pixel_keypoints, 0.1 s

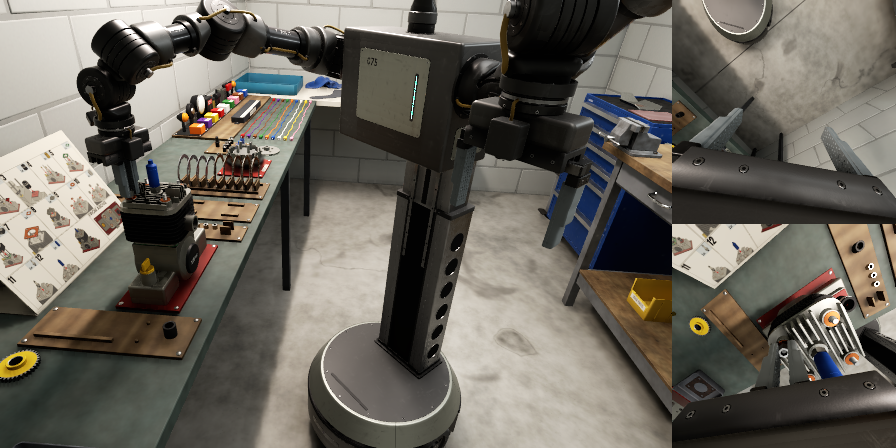R -426 -71 861, -5 87 49, 41 -43 81, 12. L 192 -12 482, -5 87 49, 63 40 -66, 110. Base. Camera 1442, 5 -87 -49

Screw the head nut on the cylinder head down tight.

R282363499289450509299446491 L692328501 B500500500
